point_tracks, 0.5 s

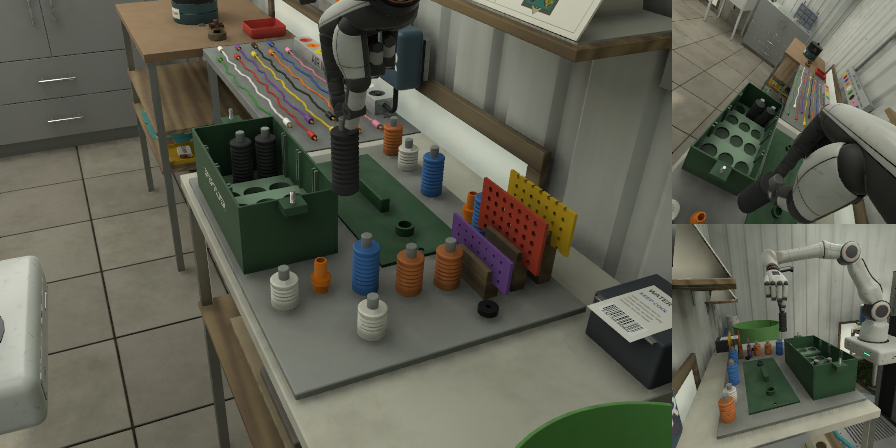R 14 -149 891, -2 82 57, -32 -55 77, 1, tips 21 50 176, 23 81 178, 9 64 89, -15 61 79, -31 59 72. Base. Camera 612, 0 -85 -52
0: (347.9, 25.3, 0.823)
1: (348.1, 116.5, 0.883)
2: (342.9, 110.0, 0.899)
3: (0.021, 0.050, 0.176)
4: (0.023, 0.081, 0.178)
5: (0.009, 0.064, 0.089)
6: (-0.015, 0.061, 0.079)
7: (-0.031, 0.059, 0.072)
base: (0.000, 0.000, 0.000)

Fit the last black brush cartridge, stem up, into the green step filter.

0: (287.0, 2.2, 0.898)
1: (290.4, 87.6, 0.959)
2: (283.3, 82.8, 0.972)
3: (0.023, 0.063, 0.172)
4: (0.024, 0.071, 0.174)
